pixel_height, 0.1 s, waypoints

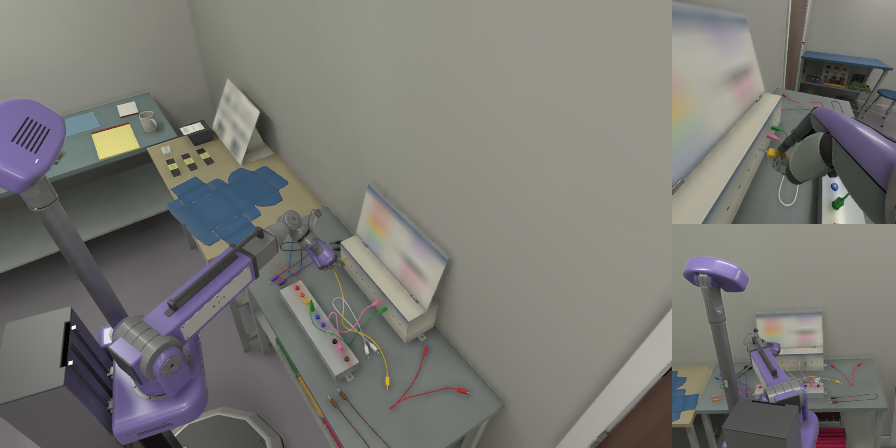R -20 1189 1027, 49 83 26, 49 -1 -87, 0, tips 15 39 123, 17 60 122, 7 33 70, -8 29 64, -17 31 56. Base. Camera 1392, -2 70 71, 100 3 0

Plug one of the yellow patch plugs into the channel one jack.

R332259141499498507500t507534480i505468485m500500500r500500499l501500502 B500499500
